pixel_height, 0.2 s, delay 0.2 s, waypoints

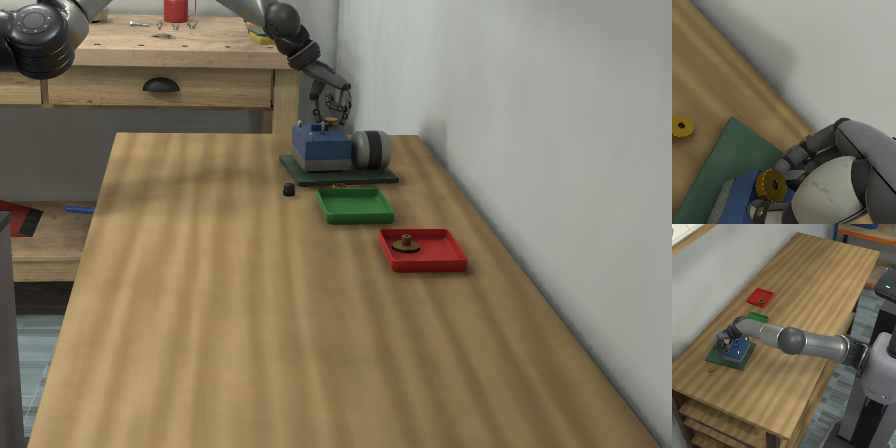R 10 459 1842, 0 100 0, 100 0 -2, 17, tips 13 19 104, 13 60 106, 6 36 58, -8 34 52. Base. Camera 549, 1 34 94, 100 -4 0

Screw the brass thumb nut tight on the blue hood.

R330118089499395500501t500501500i500501500m499500504r500500503 B500500500
